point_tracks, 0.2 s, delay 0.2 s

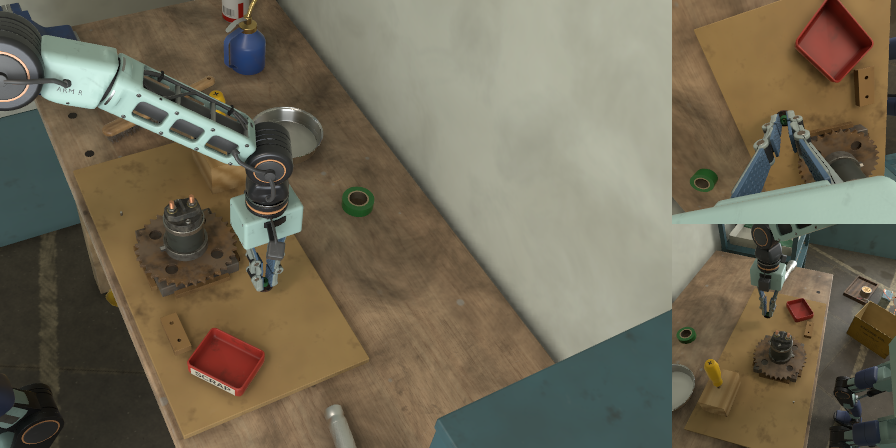R -117 85 1292, -9 65 76, -88 30 -36, 12. Camera 1125, 8 -65 -76
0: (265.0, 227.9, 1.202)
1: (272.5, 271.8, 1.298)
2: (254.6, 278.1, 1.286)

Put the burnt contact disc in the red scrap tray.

0: (239.0, 270.0, 1.138)
1: (245.0, 314.3, 1.232)
2: (233.1, 318.7, 1.225)
